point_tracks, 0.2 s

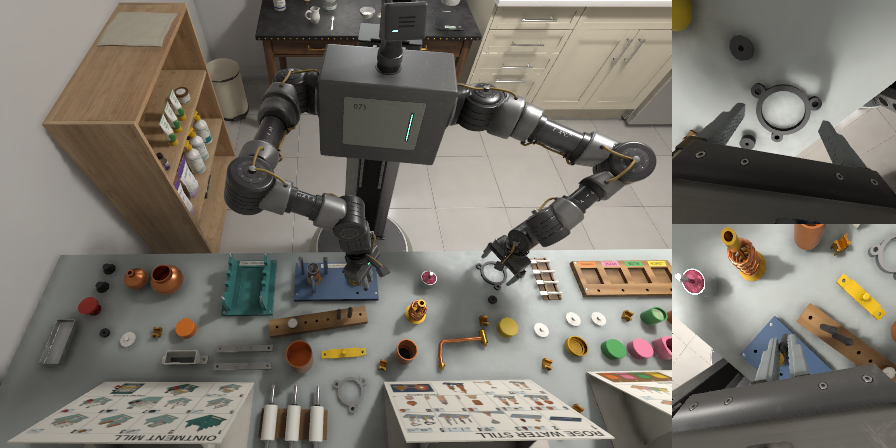R 90 166 1026, 21 65 73, -55 69 -46, 13. L 529 145 1158, -1 54 84, -51 -73 47, 104. Base. Camera 1090, 1 -54 -84
0: (359.5, 255.9, 0.939)
1: (369.0, 275.8, 1.034)
2: (363.2, 284.4, 1.019)
10: (512.2, 249.8, 1.057)
11: (483.3, 253.0, 1.186)
12: (510.4, 282.6, 1.129)
base: (0.000, 0.000, 0.000)

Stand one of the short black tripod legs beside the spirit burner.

0: (363.4, 239.1, 0.963)
1: (371.3, 260.9, 1.056)
2: (368.1, 266.1, 1.047)
10: (512.2, 249.8, 1.057)
11: (483.3, 253.0, 1.186)
12: (510.5, 282.6, 1.129)
